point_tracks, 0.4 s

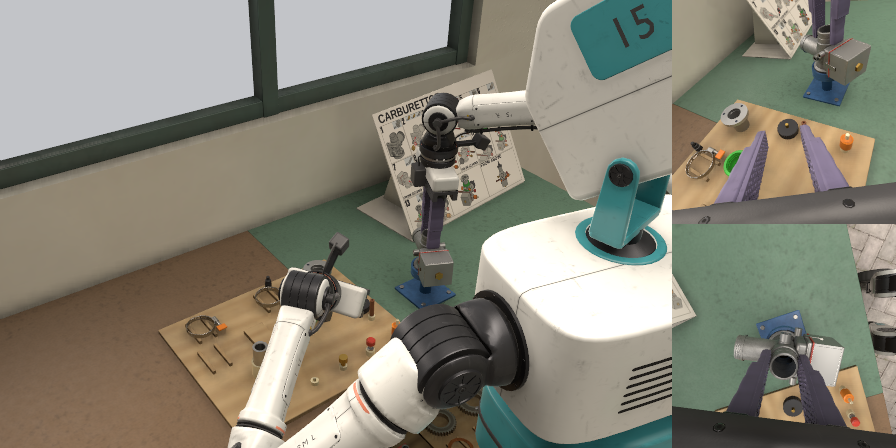R 184 23 1365, 0 83 55, 14 55 -82, 34. L 19 120 1256, 24 7 97, 93 26 -26, 42. Base. Camera 914, 1 -83 -55
0: (434.4, 181.7, 1.299)
1: (425.8, 227.2, 1.388)
2: (432.9, 242.8, 1.343)
10: (328.4, 291.2, 1.140)
11: (361.6, 294.9, 1.248)
12: (329.2, 284.9, 1.264)
base: (0.000, 0.000, 0.000)

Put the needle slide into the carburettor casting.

0: (434.8, 180.6, 1.298)
1: (425.2, 231.6, 1.371)
2: (433.8, 235.5, 1.360)
10: (278.7, 268.8, 1.108)
11: (309.3, 304.2, 1.202)
12: (277.8, 291.8, 1.222)
